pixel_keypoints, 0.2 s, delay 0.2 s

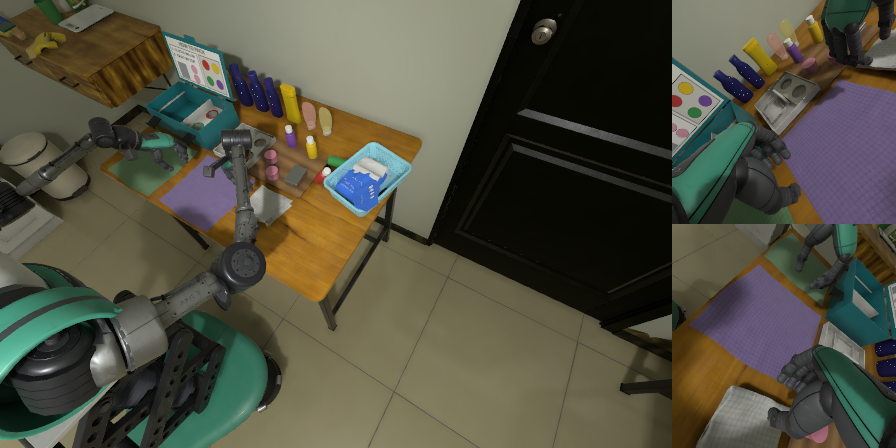R -285 -120 966, 26 59 76, -77 -36 53, 33, tips 15 22 124, 21 70 125, 4 71 125, -12 71 122, -28 73 110. L -521 -198 1013, 6 51 86, -72 62 -31, 34, tips 15 -22 125, 21 -71 125, 4 -71 125, -12 -71 122, -28 -73 109. Base. Camera 1528, -7 -51 -86

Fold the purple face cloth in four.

R384393482408445483398431490t500499500i500500500m500500500r499500500l499500500 L321367500t500500500i500500500m500500500r500500500l500500500 B500500500
